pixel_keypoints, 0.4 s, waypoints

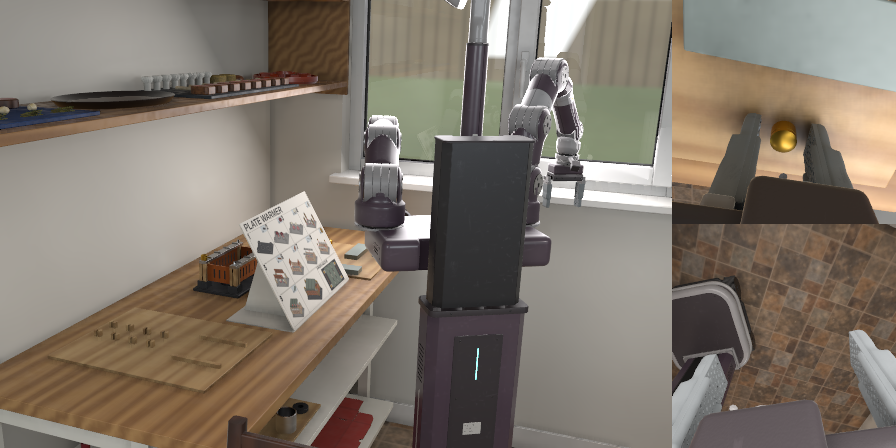R 701 -66 2172, -2 97 26, 98 -2 17, 94. L 141 94 2343, -2 97 26, 35 -23 91, 35. Base. Camera 717, 2 -97 -26

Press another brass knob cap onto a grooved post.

R727410500 L541488500 B500500500
